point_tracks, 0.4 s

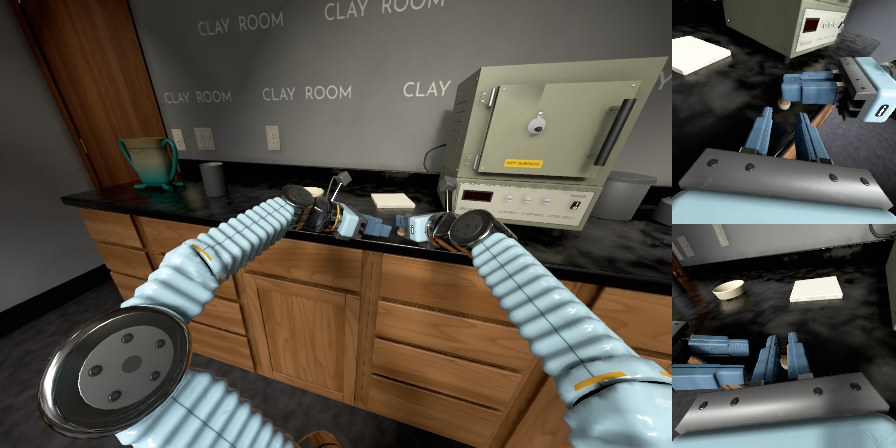R 173 -9 567, -26 -14 96, 96 -11 24, 15. L 110 8 556, 89 18 42, 33 39 -86, 34. Camera 1173, 0 -91 -42
0: (436.1, 227.0, 0.452)
1: (397.3, 220.3, 0.562)
2: (409.6, 218.8, 0.571)
10: (336.8, 216.7, 0.505)
11: (385.2, 230.6, 0.533)
12: (374.3, 221.9, 0.579)

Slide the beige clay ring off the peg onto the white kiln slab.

0: (438.3, 226.3, 0.452)
1: (401.0, 219.2, 0.564)
2: (408.0, 218.9, 0.569)
10: (339.7, 217.1, 0.507)
11: (387.8, 230.9, 0.535)
12: (376.7, 222.2, 0.581)
